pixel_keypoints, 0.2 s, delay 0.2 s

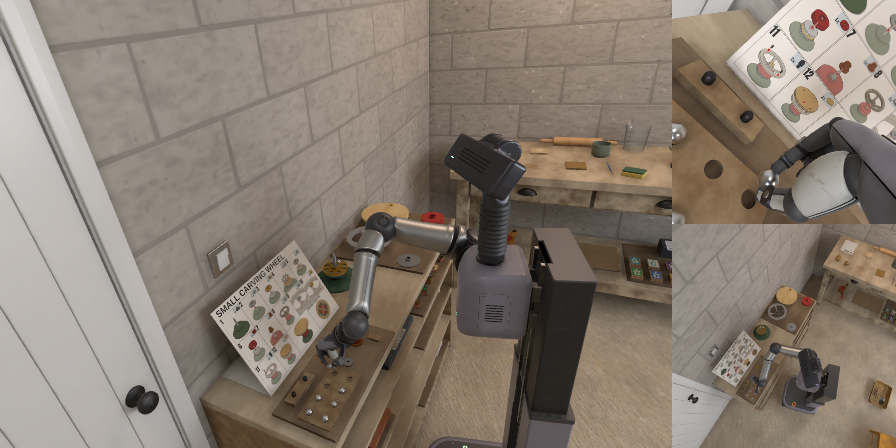R -20 405 1188, 10 88 47, -84 -18 52, 7, tips 13 24 104, 13 51 105, 6 37 55, -8 35 50. Base. Camera 976, -11 -88 -47

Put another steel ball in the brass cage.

R499614575504661573500658571t500506498i501493498m500500500r500501499 B500500500
